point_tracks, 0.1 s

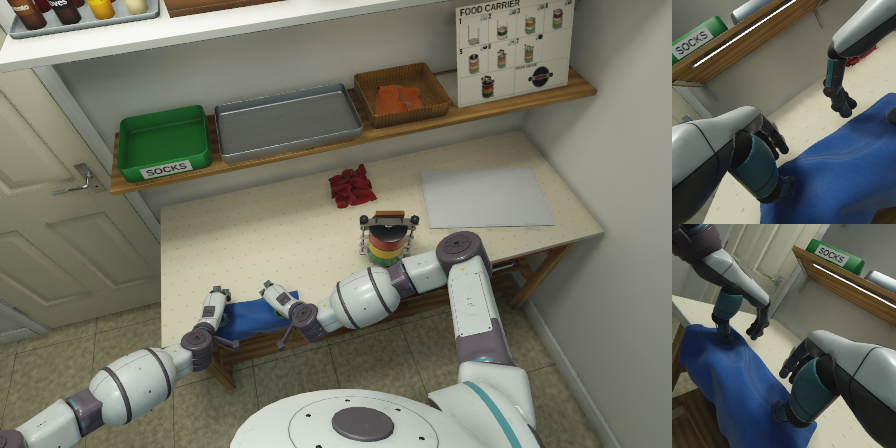R -204 265 1285, -22 31 93, -61 -78 12, 41, tips 22 27 153, 30 89 155, 6 89 155. L -368 280 1290, -1 24 97, 9 97 -23, 41, tips 21 -28 153, 30 -89 154, 6 -89 155. Base. Camera 2036, -2 -58 -81
0: (276.2, 298.0, 1.174)
1: (278.8, 310.2, 1.282)
2: (267.9, 295.4, 1.289)
3: (0.022, 0.027, 0.153)
4: (0.030, 0.089, 0.155)
5: (0.006, 0.089, 0.155)
10: (214.0, 306.1, 1.173)
11: (224.7, 316.4, 1.283)
12: (224.3, 297.8, 1.297)
13: (0.021, -0.028, 0.153)
14: (0.030, -0.089, 0.154)
15: (0.006, -0.089, 0.155)
base: (0.000, 0.000, 0.000)

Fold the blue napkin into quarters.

0: (276.7, 299.5, 1.180)
1: (279.3, 311.5, 1.287)
2: (268.5, 296.8, 1.295)
3: (0.022, 0.028, 0.153)
10: (214.1, 306.2, 1.174)
11: (224.7, 316.7, 1.283)
12: (224.3, 297.7, 1.298)
13: (0.020, -0.026, 0.153)
